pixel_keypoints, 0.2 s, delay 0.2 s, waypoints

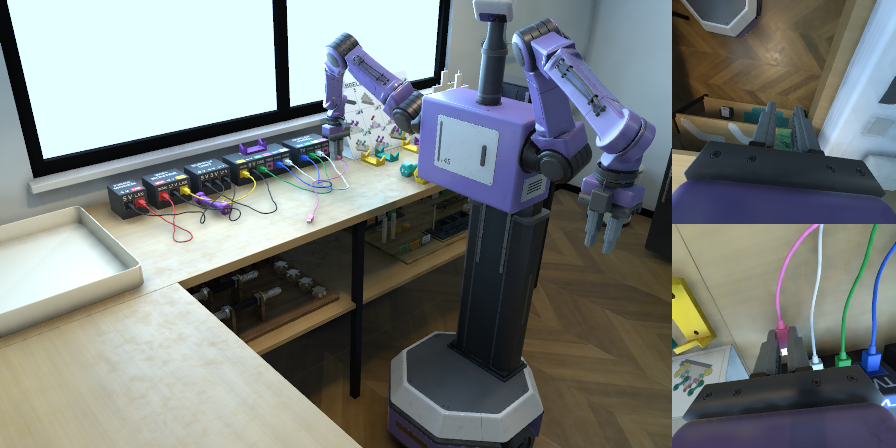R 3 -254 2204, 3 91 41, -80 27 -54, 15. L 498 34 1107, 0 89 45, 64 35 -69, 24. Base. Camera 801, 0 -89 -45

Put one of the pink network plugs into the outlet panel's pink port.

R502363501505409498501411502 L776438500772532500750519500 B500500500
